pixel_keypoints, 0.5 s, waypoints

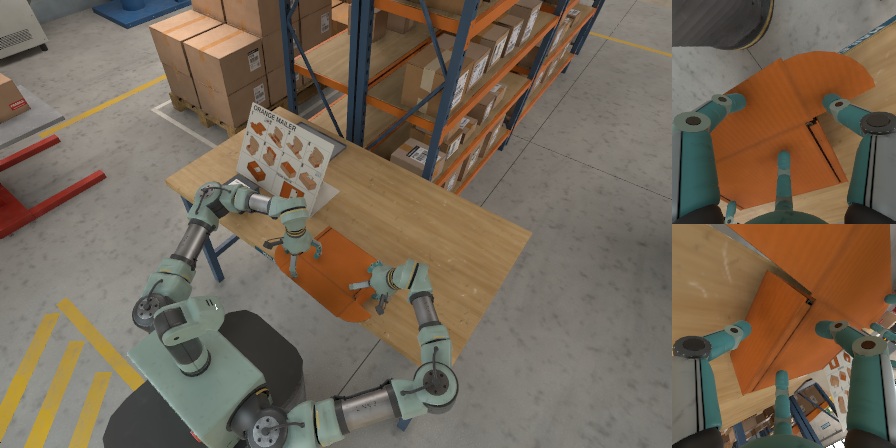R 95 188 1233, -45 22 86, -59 -80 -11, 81, tips 0 -50 147, 42 24 147, -42 21 147. L -118 116 1279, 0 64 77, -74 -51 43, 96, tips 0 56 147, 48 -28 147, -48 -28 146. Base. Camera 1952, 1 -64 -76

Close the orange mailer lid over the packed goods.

R532569467532610457506569481t500494501i507505500m493507500 L460519502450537503477569500i500499500m499499500 B500500500
